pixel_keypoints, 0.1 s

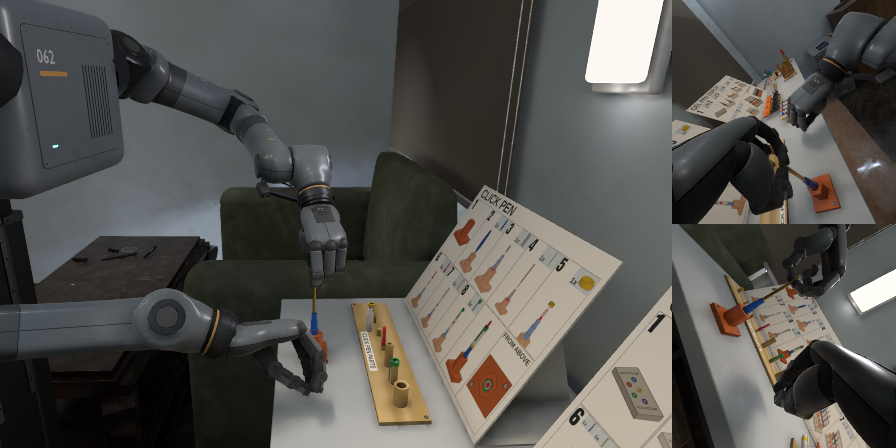R -42 228 655, 54 84 12, 76 -54 38, 0, tips 16 41 123, 24 52 124, 6 50 124, -13 51 121. L -32 104 775, -1 98 22, -34 -21 92, 0, tips 16 -37 107, 24 -53 109, 6 -45 64, -14 -43 56. Base. Camera 466, 3 -95 -30

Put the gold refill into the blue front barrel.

Rt500503500i500498499m500500499r499501500 L481489501t502493497i499507496m500500500r500500500 B500500500
